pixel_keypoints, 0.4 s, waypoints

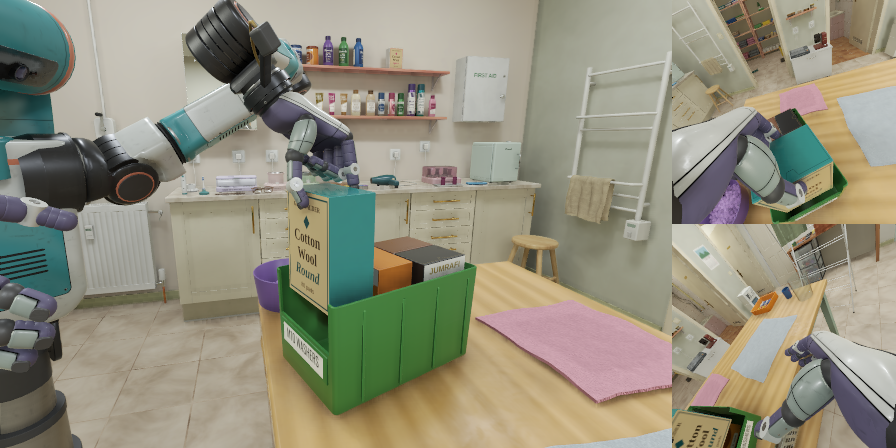R -189 23 238, 74 27 62, 46 47 -75, 93, tips 15 -10 122, 21 103 119, 4 105 123, -13 105 119, -28 101 98. L -5 -36 462, 13 99 -7, -85 8 -53, 37, tips 15 -7 122, 15 -84 123, 7 -33 70, -8 -29 64, -17 -31 56. Camera 327, 0 -97 -23

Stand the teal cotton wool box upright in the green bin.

R062467501 L481383523479520532506515514t500484498i500509501m500500500r500501500l500500501
